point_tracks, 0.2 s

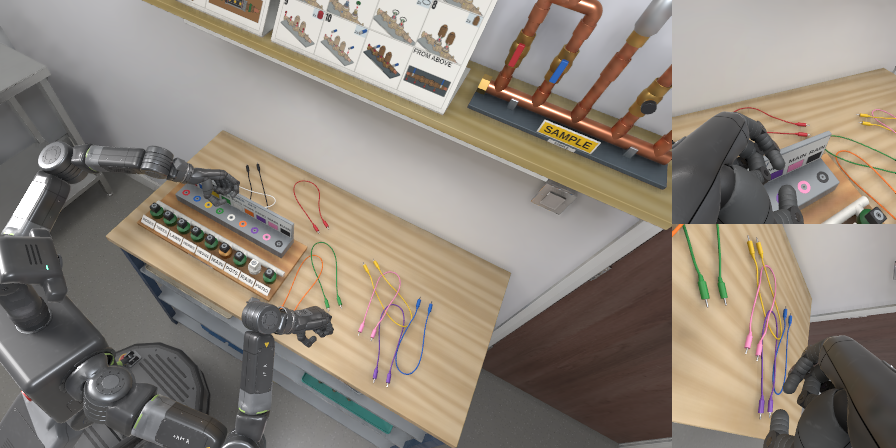R -41 306 1046, 33 79 51, 72 -56 41, 8, tips 18 30 107, 18 63 108, 6 43 74, -10 40 66, -21 39 60. L -313 -66 1150, 43 81 40, -66 58 -48, 7, tips 18 -31 107, 18 -63 108, 6 -43 74, -10 -40 66, -22 -39 60. Base. Camera 2035, 10 -55 -83
0: (303.1, 306.3, 0.985)
1: (315.9, 340.5, 1.041)
2: (323.6, 333.3, 1.052)
3: (0.018, 0.030, 0.107)
4: (0.018, 0.063, 0.108)
5: (0.006, 0.043, 0.074)
6: (-0.010, 0.040, 0.066)
7: (-0.021, 0.039, 0.060)
10: (206.2, 165.5, 1.102)
11: (225.4, 203.3, 1.143)
12: (232.7, 198.2, 1.156)
13: (0.018, -0.031, 0.107)
14: (0.018, -0.063, 0.108)
15: (0.006, -0.043, 0.074)
16: (-0.010, -0.040, 0.066)
17: (-0.022, -0.039, 0.060)
base: (0.000, 0.000, 0.000)

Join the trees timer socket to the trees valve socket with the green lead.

0: (302.9, 303.9, 0.985)
1: (316.3, 338.5, 1.039)
2: (324.0, 331.3, 1.051)
3: (0.018, 0.031, 0.107)
4: (0.018, 0.064, 0.108)
7: (-0.021, 0.039, 0.059)
10: (206.2, 165.4, 1.102)
11: (225.4, 203.3, 1.143)
12: (232.7, 198.1, 1.156)
13: (0.017, -0.031, 0.107)
16: (-0.010, -0.040, 0.065)
17: (-0.021, -0.039, 0.060)
